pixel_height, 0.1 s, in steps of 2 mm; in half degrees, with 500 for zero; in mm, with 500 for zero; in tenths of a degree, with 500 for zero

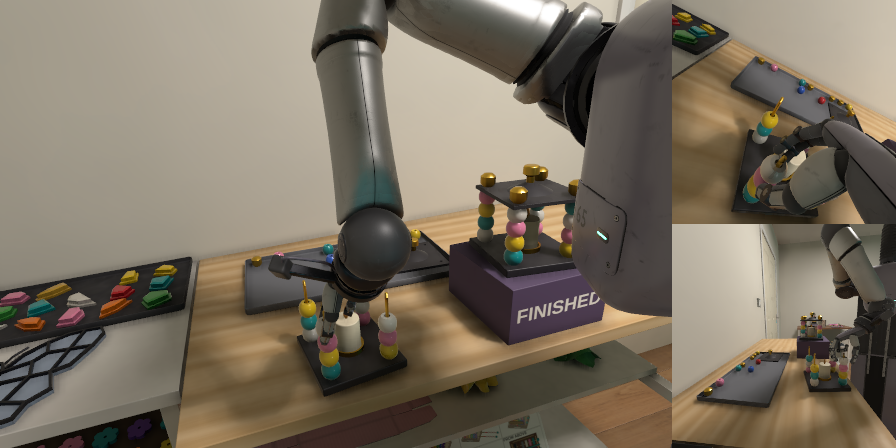R -39 317 445, -34 94 3, 8 0 100, 35, tips 12 16 105, 20 64 106, 6 63 105, -8 34 53. Base. Camera 1239, -3 36 93, 100 9 0

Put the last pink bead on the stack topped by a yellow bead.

R326324461500500500501t500499500i500500500m500500500r500500502 B500500500
